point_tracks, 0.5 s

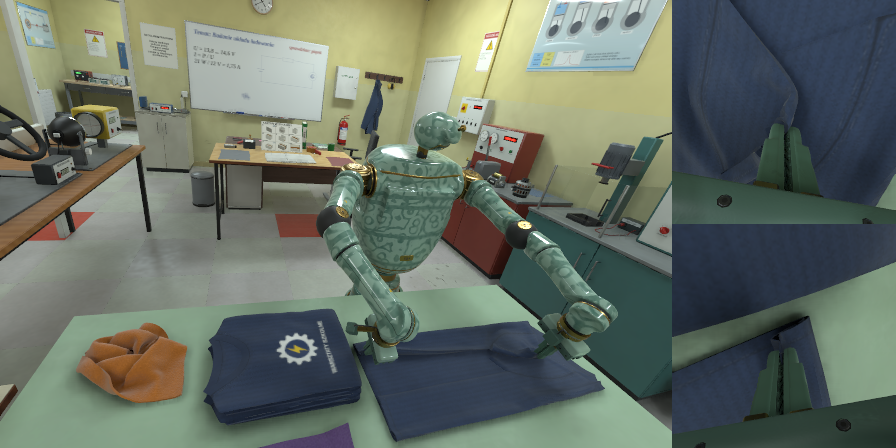R 89 343 818, -23 61 76, -17 -79 59, 2. L 599 378 875, -19 76 63, 22 65 -72, 3. Base. Camera 1459, 13 -90 -41
0: (382.9, 333.8, 0.727)
1: (368.7, 352.6, 0.811)
2: (366.7, 344.1, 0.825)
10: (567.6, 330.3, 0.799)
11: (542.6, 356.0, 0.866)
12: (537.0, 348.4, 0.883)
base: (0.000, 0.000, 0.000)

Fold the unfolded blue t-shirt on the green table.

0: (382.9, 334.9, 0.726)
1: (368.6, 353.4, 0.811)
2: (366.8, 345.1, 0.823)
10: (568.4, 331.6, 0.798)
11: (544.8, 358.9, 0.860)
12: (538.9, 351.3, 0.878)
